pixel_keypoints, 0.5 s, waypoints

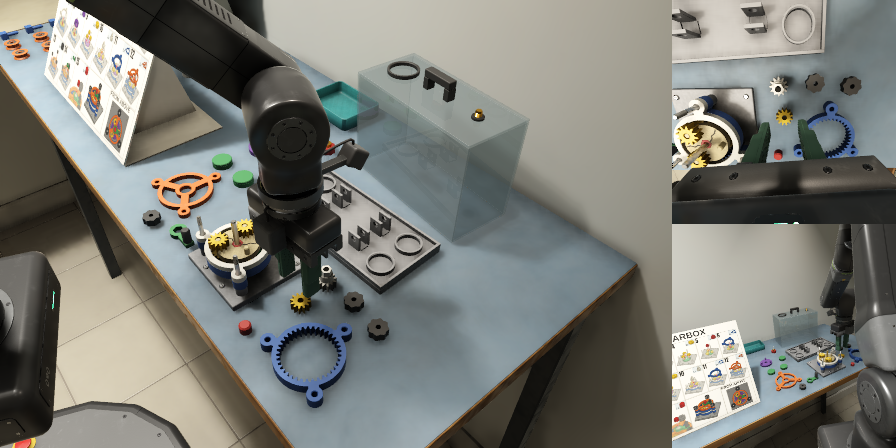R -46 64 681, 1 73 68, 68 49 -54, 35. Base. Camera 567, -1 -73 -68

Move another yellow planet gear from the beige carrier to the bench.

R416361495408473489445495503 B500500500
